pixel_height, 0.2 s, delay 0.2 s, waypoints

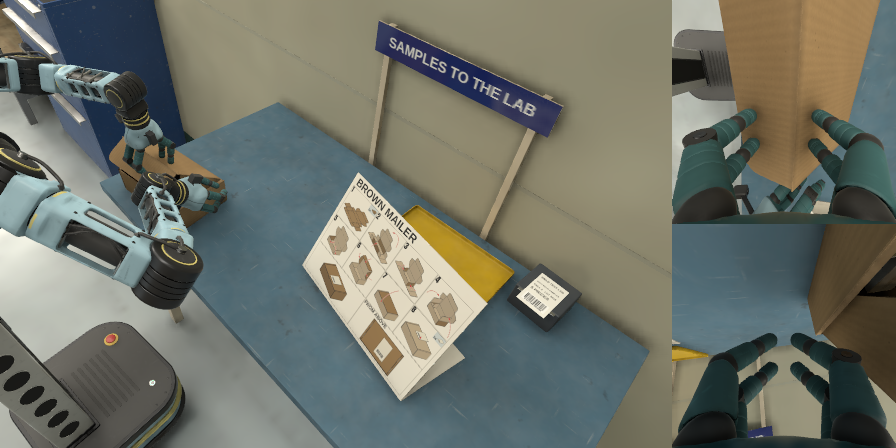R -268 836 859, 43 63 65, -76 -14 64, 13, tips 18 -14 131, 19 15 131, -19 15 131, -19 -15 131. L -429 784 910, 4 100 5, 61 -7 79, 56, tips 18 36 131, 19 -36 131, -19 -36 131, -19 36 131. Base. Camera 956, 4 73 68, 100 -6 0

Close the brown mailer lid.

R228181115489485535499t500500500i500500500m500500500r500500500 L153163172500500500499t500500500i500500500r500500500 B500500500
